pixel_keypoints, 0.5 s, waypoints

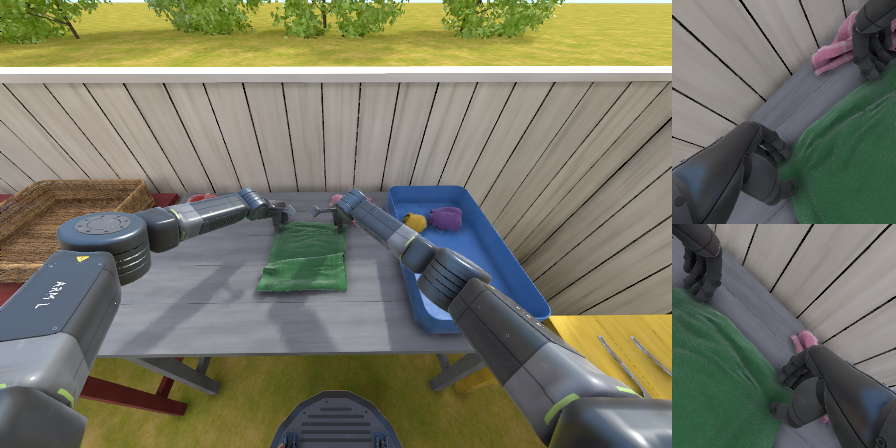R 9 8 822, -1 68 73, -17 -72 67, 28, tips 14 23 125, 21 66 126, 4 66 125, -13 67 121, -27 71 109. L -199 5 825, 1 68 73, -17 72 -67, 30, tips 14 -22 124, 21 -66 125, 4 -68 125, -12 -66 122, -27 -72 110. Base. Head 0 43. Camera 1387, 0 -70 -71

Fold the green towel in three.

R502466503503507511501499494t500511499i500488499m500490500r500490500l500489500 L439465504444506510447496497t501491500i500510500m500508500r500510500l500509500 B500500500
